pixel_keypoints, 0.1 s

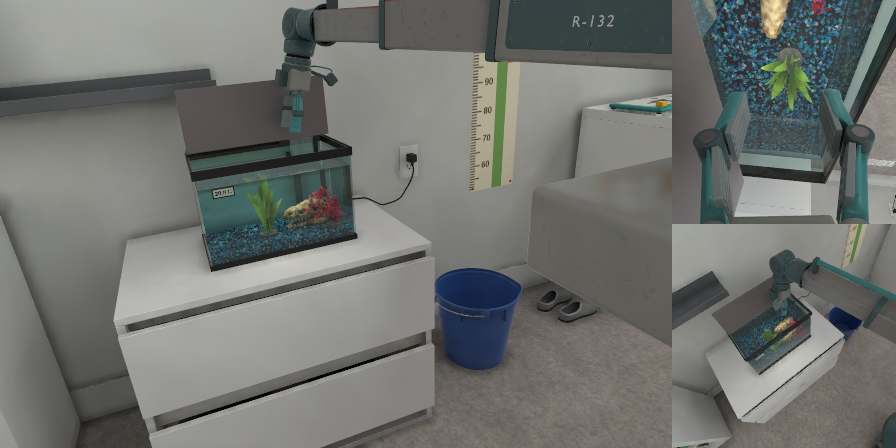R -113 -246 1109, -15 92 36, 43 39 -82, 53. Camera 1061, -8 -93 -37

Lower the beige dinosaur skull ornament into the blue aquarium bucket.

R467317525455382525461394523
